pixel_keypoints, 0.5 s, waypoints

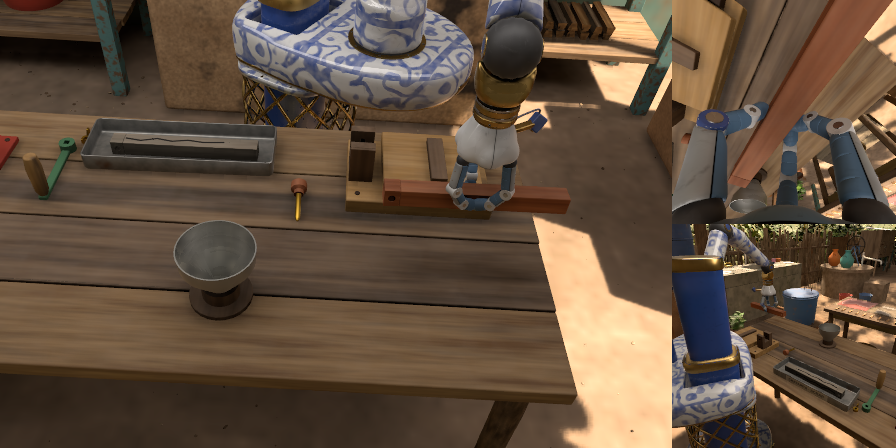R 208 -38 942, -4 72 70, -2 70 -72, 20, tips 0 -27 145, 5 12 140, -5 12 140. Base. Camera 1543, 5 -70 -71

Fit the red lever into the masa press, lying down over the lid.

R649352518631430521634462516t500542472i473475469m528475468 B500500500
